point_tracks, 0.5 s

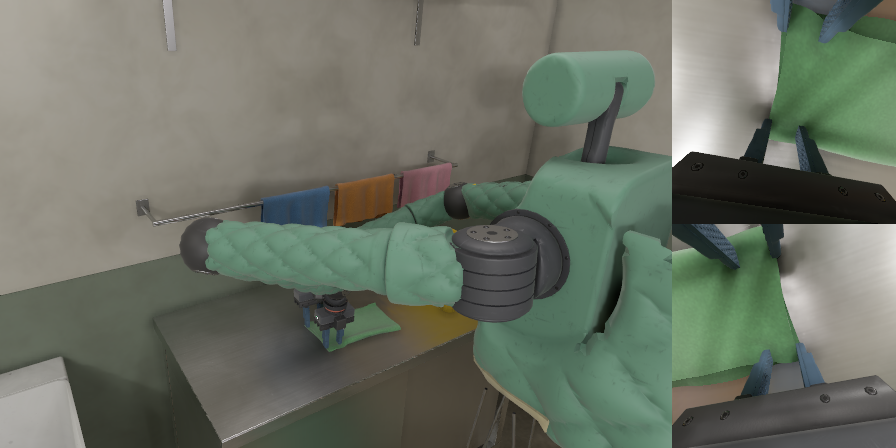R -72 311 1611, 1 94 34, -88 17 -44, 34. L -10 354 1517, -6 89 45, 88 -17 44, 34. Base. Camera 948, 3 -92 -40
0: (311.6, 286.7, 1.570)
1: (320.1, 318.1, 1.623)
2: (305.0, 322.4, 1.599)
10: (333.9, 308.1, 1.462)
11: (339.4, 338.0, 1.529)
12: (323.5, 342.8, 1.505)
base: (0.000, 0.000, 0.000)

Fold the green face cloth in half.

0: (312.0, 287.3, 1.572)
1: (319.4, 319.0, 1.623)
2: (306.6, 322.7, 1.603)
10: (334.8, 308.5, 1.464)
11: (338.5, 339.0, 1.527)
12: (325.6, 342.9, 1.508)
